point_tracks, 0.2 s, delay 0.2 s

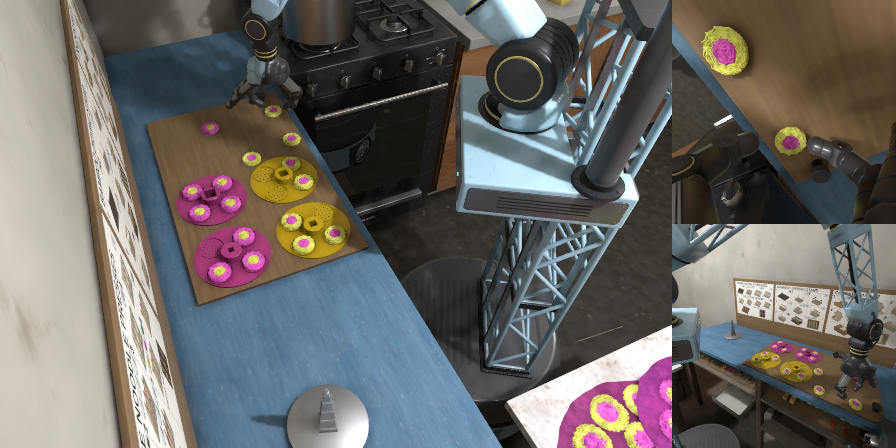R -185 -351 1505, 1 58 81, -99 -12 10, 56, tips 0 -41 164, 30 125 156, 0 39 166, -30 122 160. Base. Camera 947, -1 -66 -75
0: (267.9, 71.3, 1.408)
1: (285.2, 105.9, 1.501)
2: (260.2, 103.4, 1.509)
3: (0.000, -0.041, 0.164)
4: (0.030, 0.125, 0.156)
5: (0.000, 0.039, 0.166)
6: (-0.030, 0.122, 0.160)
base: (0.000, 0.000, 0.000)

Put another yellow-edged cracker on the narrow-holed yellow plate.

0: (265.9, 68.3, 1.432)
1: (283.1, 102.7, 1.525)
2: (259.1, 99.4, 1.535)
4: (0.030, 0.126, 0.156)
5: (0.000, 0.038, 0.166)
6: (-0.030, 0.124, 0.157)
